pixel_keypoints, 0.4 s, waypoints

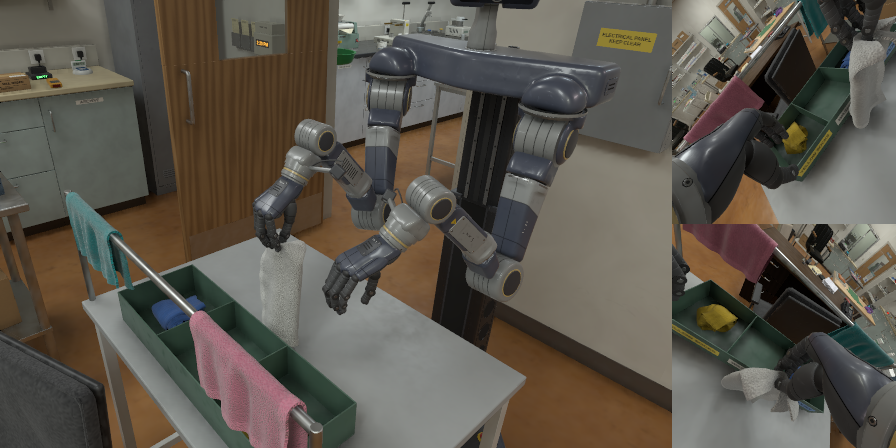R -123 41 1054, -4 89 46, -73 29 -62, 3, tips 13 35 125, 23 53 126, 3 54 126, -13 48 122, -27 49 109. L 27 140 925, -12 89 43, 94 -4 34, 43, tips 15 -18 124, 21 -76 125, 4 -76 125, -13 -76 122, -27 -78 109. Base. Camera 794, 4 -89 -46

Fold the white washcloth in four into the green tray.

R430459485434536483427539486t505525490i497487495m501492496r500500500l500500500 L522526500530608501497613499t500500500m500500500r500500500l500500500 B500500500
